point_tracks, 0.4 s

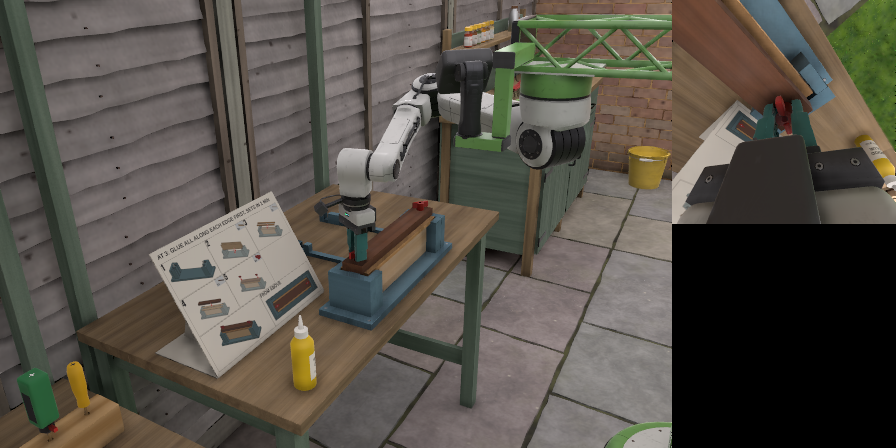R 53 71 1457, 4 92 40, 46 34 -82, 21. Base. Camera 800, -4 -92 -39
0: (355.3, 206.5, 1.409)
1: (352.6, 249.0, 1.473)
2: (360.8, 255.4, 1.440)
base: (0.000, 0.000, 0.000)

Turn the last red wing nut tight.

0: (355.7, 206.6, 1.409)
1: (355.4, 249.4, 1.472)
2: (358.8, 255.5, 1.440)
